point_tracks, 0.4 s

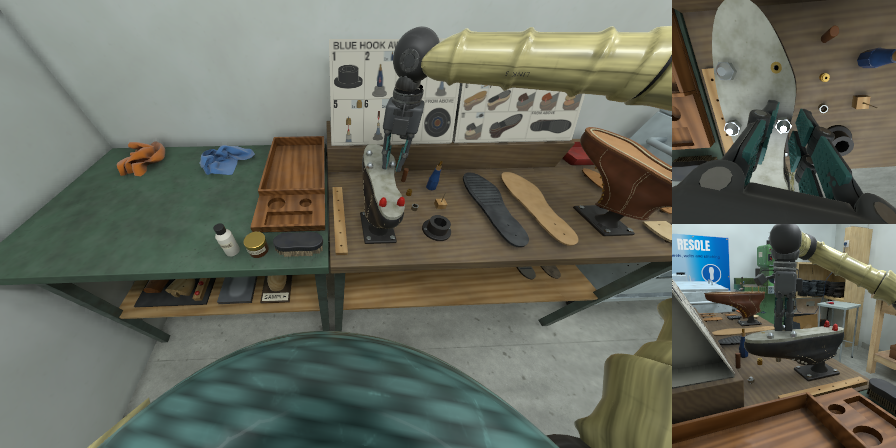R 157 -174 609, 0 66 75, 95 24 -21, 25. Camera 501, 0 -66 -75
0: (402.4, 113.6, 0.519)
1: (384.4, 157.6, 0.614)
2: (400.9, 160.4, 0.604)

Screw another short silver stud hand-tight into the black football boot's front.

0: (402.5, 113.7, 0.520)
1: (386.0, 161.5, 0.602)
2: (398.7, 157.0, 0.617)
